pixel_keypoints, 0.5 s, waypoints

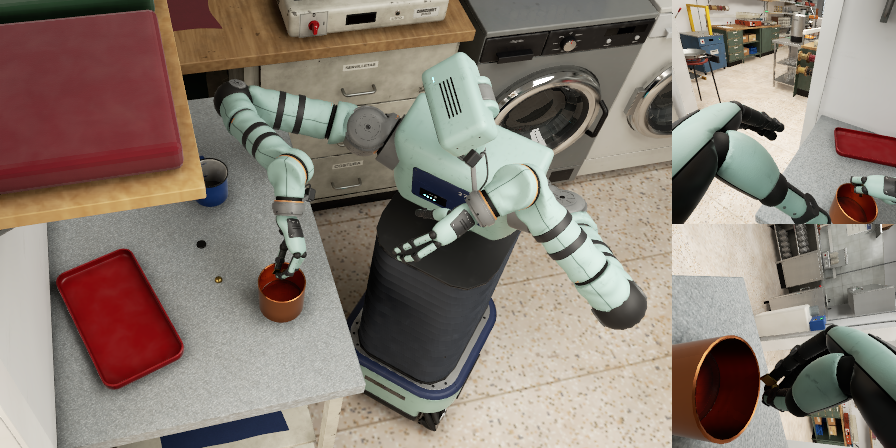R -111 93 1513, -44 76 47, 48 64 -60, 6, tips 12 29 105, 18 48 106, 3 48 105. L 129 15 1307, -73 10 67, 43 -70 57, 81, tips 13 10 103, 18 -89 104, 3 -89 105. Camera 2277, 7 -60 -79

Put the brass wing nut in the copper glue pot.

R468516519442577517446587519t501504499i500498499m500499500 L630500500583481500561542500
